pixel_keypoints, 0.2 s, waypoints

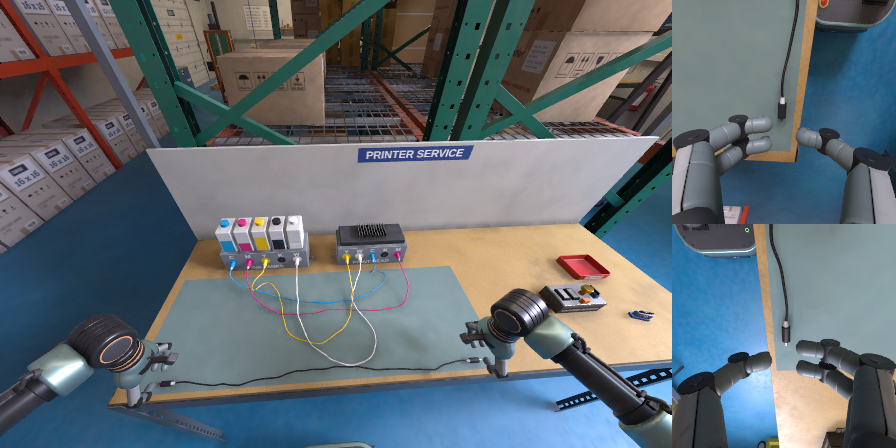R 389 346 599, 12 74 66, -9 -66 75, 23, tips 0 -21 130, 12 20 130, -12 20 130. L -445 383 557, -12 75 66, 7 66 -74, 23, tips 0 20 130, 12 -19 131, -12 -20 131. Base. Camera 1588, 0 -75 -66

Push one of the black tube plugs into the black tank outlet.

R659664503648705502639678502t500499500i500500500m500500500 L300702501317745495327710505t500500500i500500500m500500500 B500500500
